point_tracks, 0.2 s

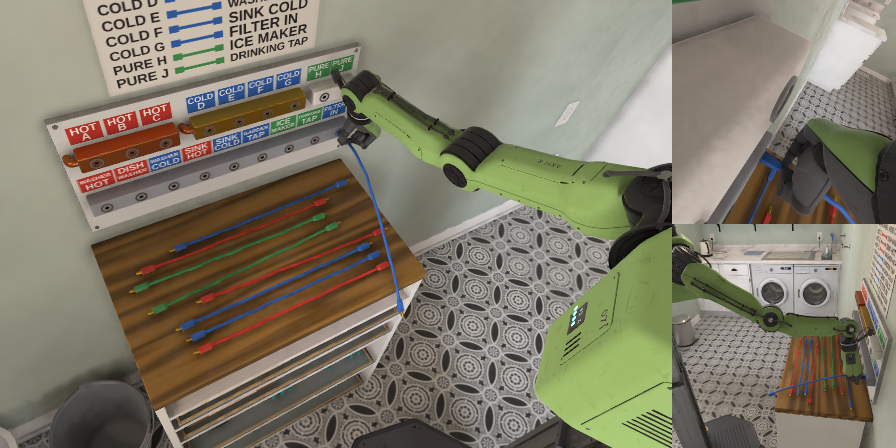R 24 -194 1253, -51 54 67, 73 -15 67, 0, tips 16 40 106, 18 56 108, 7 44 64, -10 42 57. Base. Camera 1904, 13 -59 -80
0: (371.9, 110.1, 1.172)
1: (341.7, 143.9, 1.246)
2: (347.5, 143.6, 1.260)
3: (0.016, 0.040, 0.106)
4: (0.018, 0.056, 0.108)
5: (0.007, 0.044, 0.064)
6: (-0.010, 0.042, 0.057)
base: (0.000, 0.000, 0.000)

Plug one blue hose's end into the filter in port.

0: (372.3, 110.4, 1.169)
1: (342.1, 143.6, 1.244)
2: (348.1, 143.0, 1.258)
3: (0.020, 0.056, 0.095)
4: (0.023, 0.040, 0.097)
5: (0.007, 0.044, 0.065)
6: (-0.010, 0.042, 0.058)
